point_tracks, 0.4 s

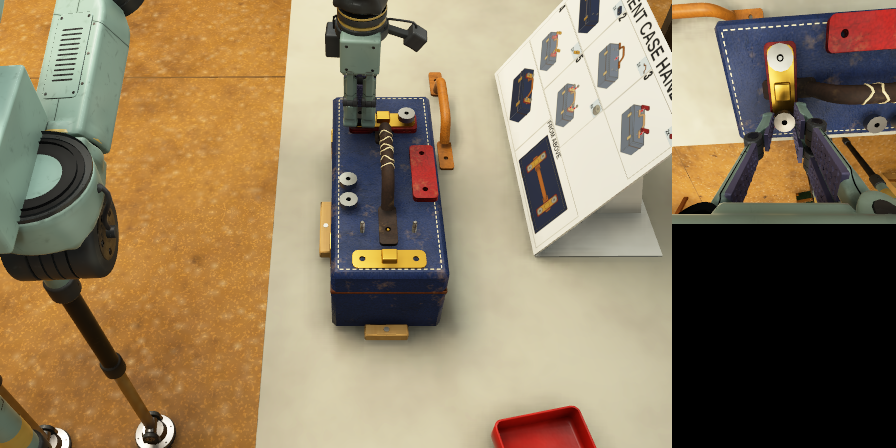R 35 -169 994, 1 62 78, -7 78 -62, 22. Base. Camera 1639, -1 -62 -78
0: (360.5, 38.1, 0.900)
1: (359.8, 97.3, 1.007)
2: (358.3, 117.0, 0.980)
base: (0.000, 0.000, 0.000)

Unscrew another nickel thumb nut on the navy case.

0: (361.2, 38.1, 0.900)
1: (365.7, 94.4, 1.011)
2: (353.4, 119.9, 0.977)
